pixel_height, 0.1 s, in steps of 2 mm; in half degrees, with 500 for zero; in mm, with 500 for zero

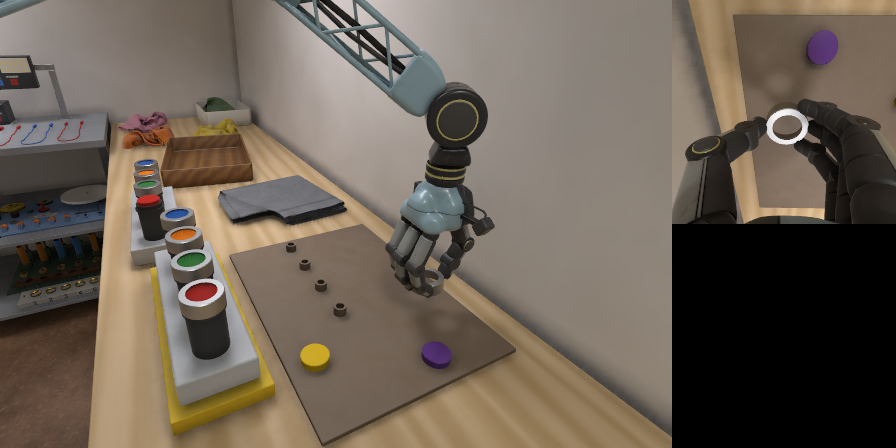R 174 385 554, 1 100 0, -91 1 -42, 51, tips 0 -34 175, 30 26 176, 0 41 178, -30 26 177. Camera 1279, 1 46 89, 100 -2 0

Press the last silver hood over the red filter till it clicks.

R396251462499500501485t500532488i500489497m500471493r500487496
